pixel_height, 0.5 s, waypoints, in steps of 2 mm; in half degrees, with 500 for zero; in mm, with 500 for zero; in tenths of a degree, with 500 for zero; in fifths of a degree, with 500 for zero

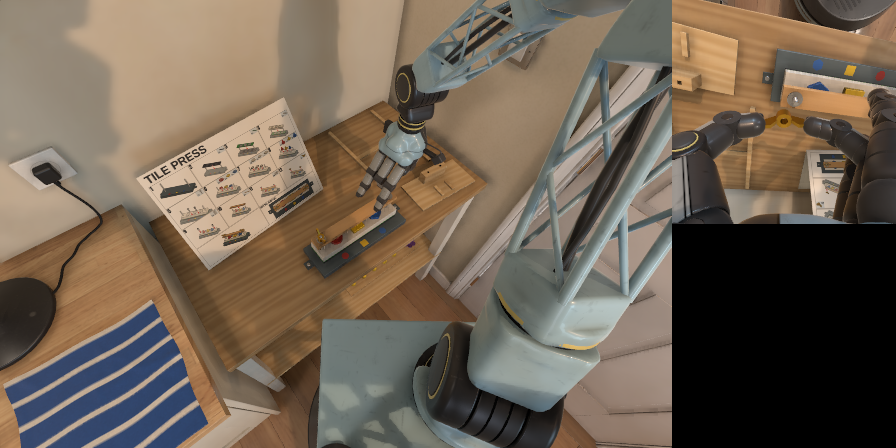R 159 686 562, -4 100 -4, -72 -5 -69, 39, tips 0 -32 158, 30 100 174, 0 31 160, -30 103 174. Base. Head 1 59. Camera 1646, 0 85 52, 100 0 0

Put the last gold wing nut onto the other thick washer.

R387185471499500501485t500505498i500500500m500490497r500506496 B500500500 E500501
